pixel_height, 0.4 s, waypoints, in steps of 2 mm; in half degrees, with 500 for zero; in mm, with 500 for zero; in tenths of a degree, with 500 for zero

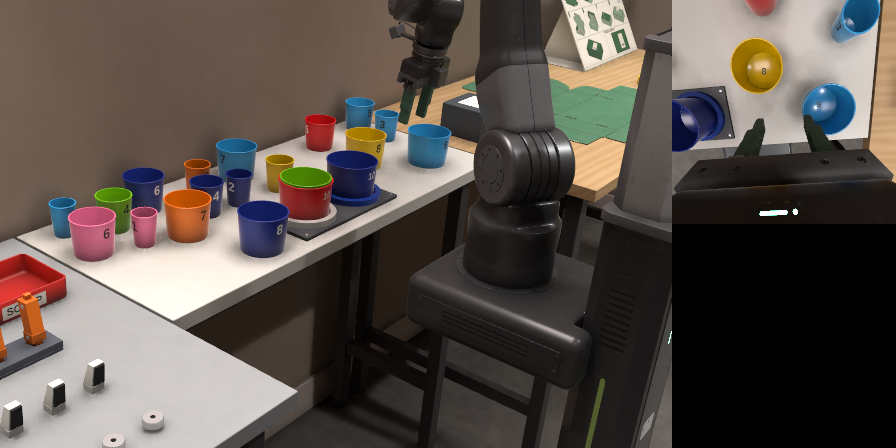R 190 554 1724, -13 99 9, 62 1 79, 53. Base. Camera 1478, 3 42 91, 100 -6 0

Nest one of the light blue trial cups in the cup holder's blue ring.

R430116451500500499500 B500500500
